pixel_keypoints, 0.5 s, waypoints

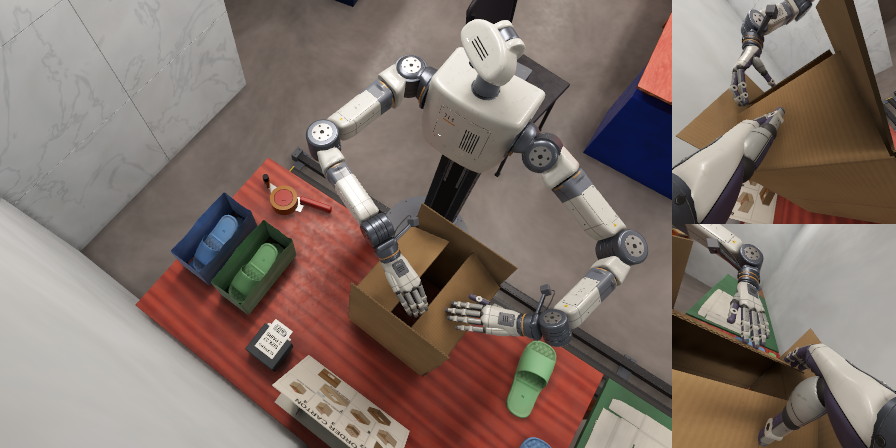R 209 195 1323, 19 65 74, 49 59 -64, 96, tips 15 -12 123, 21 105 124, 4 106 125, -13 107 122, -28 105 102. L 410 274 1362, -26 31 91, 93 35 14, 28, tips 55 -104 75, 26 -141 100, 4 -153 103, -18 -145 97, -40 -123 85. Base. Camera 1718, -1 -40 -92

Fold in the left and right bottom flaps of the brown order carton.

R582603530566598529588643557t504509503i500500500m500500500r500500500l500500500 L651629535641645532623635534t500500500i502496494m502497493r500501501l500500500
